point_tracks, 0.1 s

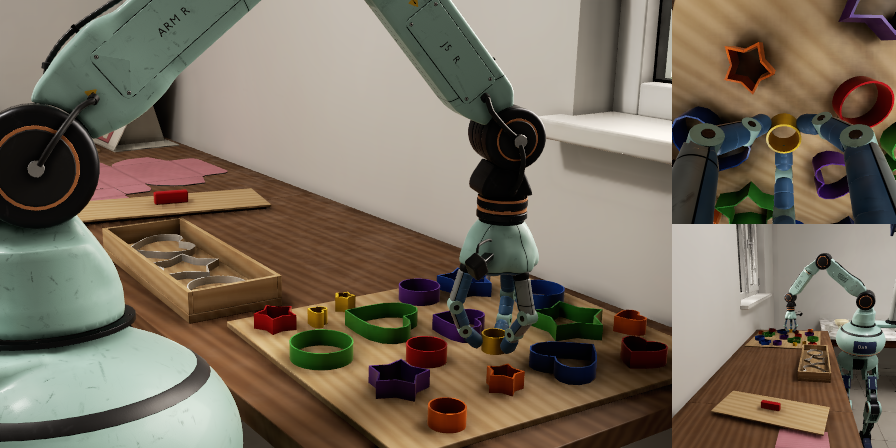R 196 138 1164, -1 97 26, -55 -22 80, 28, tips 0 -22 146, 19 11 147, -19 11 146. Base. Camera 1325, 0 -97 -26
0: (499.0, 241.5, 1.133)
1: (507.3, 341.1, 1.145)
2: (480.6, 328.7, 1.184)
3: (0.000, -0.022, 0.146)
4: (0.019, 0.011, 0.147)
5: (-0.019, 0.011, 0.146)
base: (0.000, 0.000, 0.000)

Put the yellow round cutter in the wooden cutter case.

0: (483.7, 213.0, 1.137)
1: (487.8, 310.7, 1.155)
2: (469.8, 302.8, 1.182)
3: (0.000, -0.018, 0.145)
4: (0.014, 0.008, 0.144)
5: (-0.012, 0.007, 0.143)
